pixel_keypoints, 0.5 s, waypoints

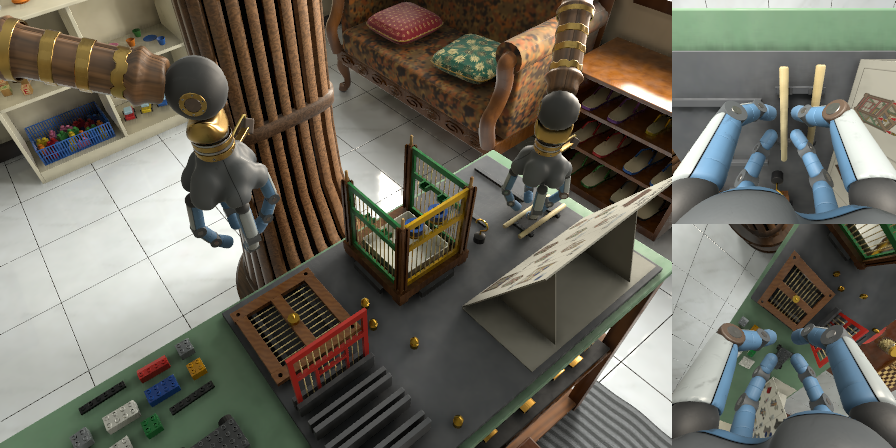R -162 13 868, 7 68 73, 51 61 -61, 37, tips 0 -28 179, 28 0 179, 0 28 179, -28 0 179. L 485 -47 1266, 7 68 73, 98 7 -16, 37, tips 0 28 179, 28 0 179, 0 -28 179, -27 0 178. Base. Camera 973, -7 -68 -73

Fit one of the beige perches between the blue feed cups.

R389433500399496498411523502t500500500i501500500m500500500r500500500 L701421507704476505678474506t500501500i500500500m500500500r500500500 B500499500
